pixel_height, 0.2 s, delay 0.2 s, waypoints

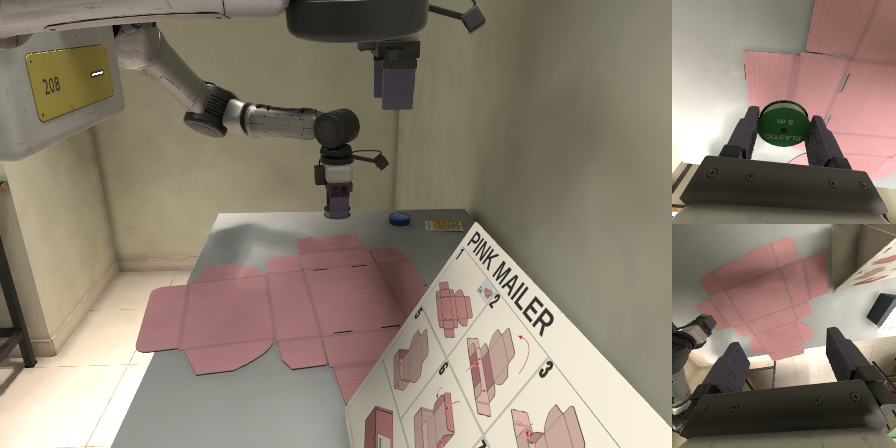R 76 99 698, 0 100 0, 3 0 -100, 94. L 2 384 1015, 0 100 0, 12 0 -99, 57. Base. Camera 483, 0 38 92, 100 0 0

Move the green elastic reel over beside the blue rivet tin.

R391093383 L336206099500500500494 B498604452
